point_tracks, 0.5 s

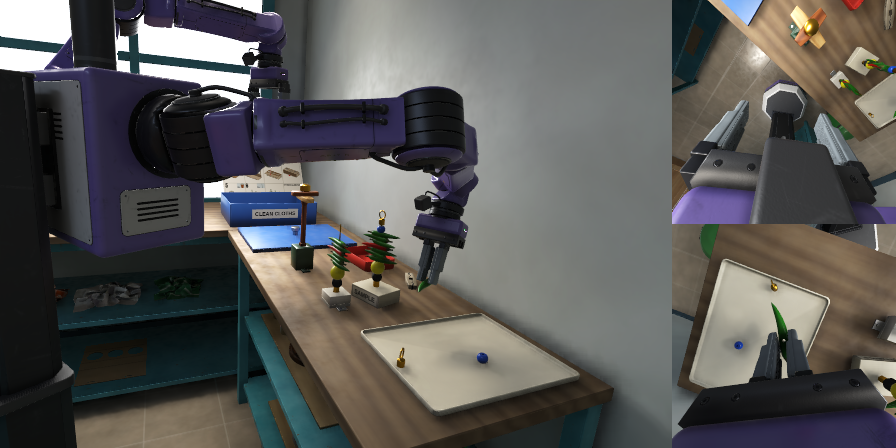R 185 107 820, -28 96 -8, -80 -19 56, 14. L -181 -285 1082, -6 97 23, 81 18 -56, 94. Base. Camera 426, 6 -97 -23
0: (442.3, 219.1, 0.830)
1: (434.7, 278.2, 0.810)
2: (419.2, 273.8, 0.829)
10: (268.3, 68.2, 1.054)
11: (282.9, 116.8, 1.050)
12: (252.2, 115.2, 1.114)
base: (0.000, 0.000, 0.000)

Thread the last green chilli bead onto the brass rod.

0: (383.6, 185.5, 0.924)
1: (389.8, 238.3, 0.908)
2: (377.2, 237.8, 0.904)
10: (268.3, 68.3, 1.055)
11: (283.0, 116.8, 1.051)
12: (252.3, 115.2, 1.114)
